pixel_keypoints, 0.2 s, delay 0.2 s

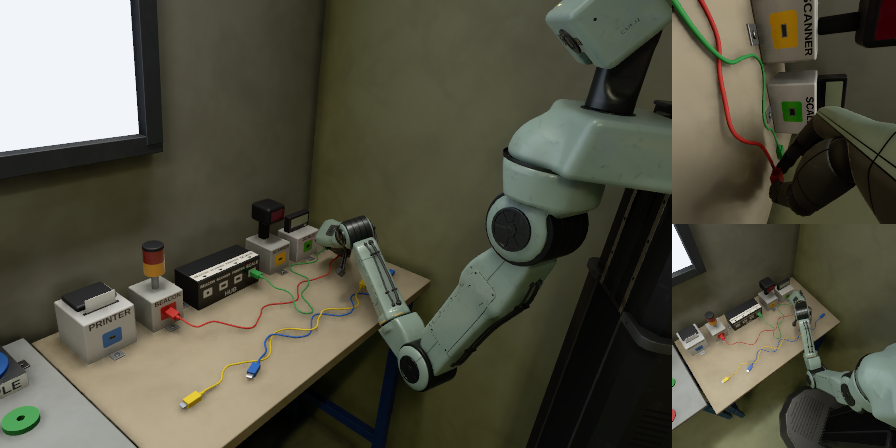R 14 81 1398, 32 39 86, -81 -37 46, 4, tips 18 38 149, 21 70 150, 8 52 80, -13 49 71. Base. Camera 666, 10 -91 -40

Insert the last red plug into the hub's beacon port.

R488519483502541488498539484t502509498i501492498m500502496r500503496
